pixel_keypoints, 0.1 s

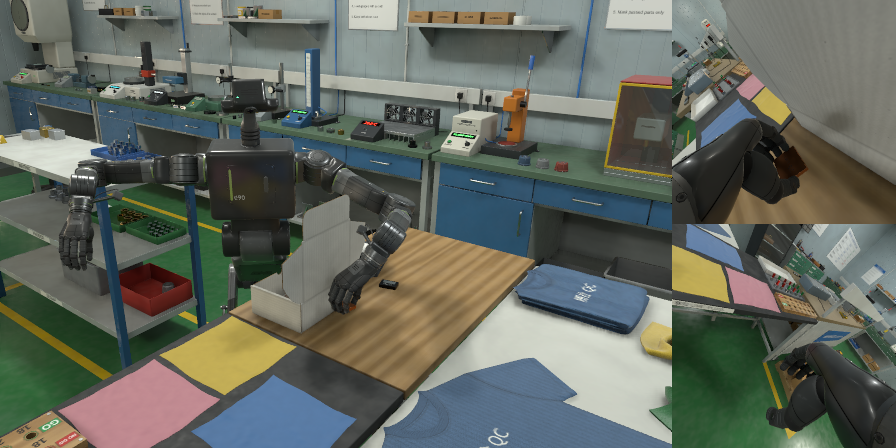R -715 106 1597, 0 96 28, 12 28 -95, 58, tips 15 10 124, 21 83 126, 4 83 125, -13 84 121, -27 86 109. L 24 216 1522, -9 89 45, 86 -16 48, 39, tips 15 -19 124, 21 -73 125, 4 -72 125, -13 -68 122, -28 -68 109. Base. Camera 1659, 1 -93 -36

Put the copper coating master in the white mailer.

R245494500256546502246562497t500499500i500500500m499501501r500500500l500500500 L523545503524598501511603506t502475494i500516496m500507498r500503499l500500500 B500500500
